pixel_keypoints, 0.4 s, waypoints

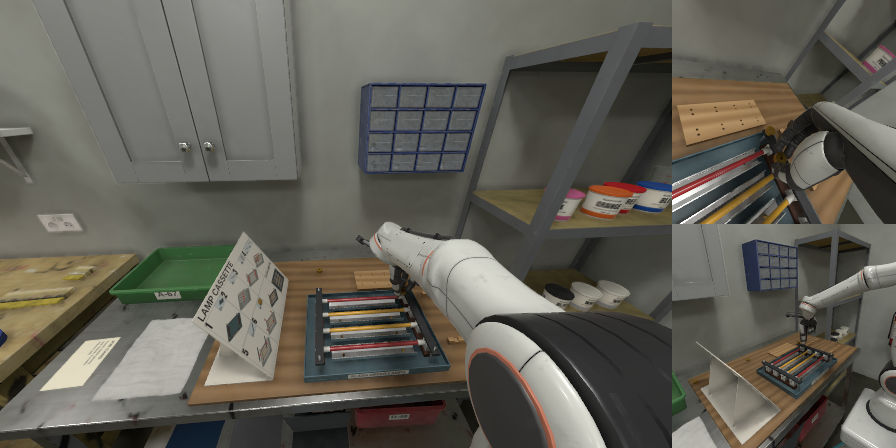R 222 217 754, 0 87 50, 76 -32 56, 16, tips 22 47 176, 34 84 178, 9 86 178, -15 61 80, -31 59 72. Base. Head -5 28. Camera 680, 0 -89 -46

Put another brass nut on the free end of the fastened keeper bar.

R595596340584644356588638347t501512497i499494498m499494497r500500500l501500501 B500500500
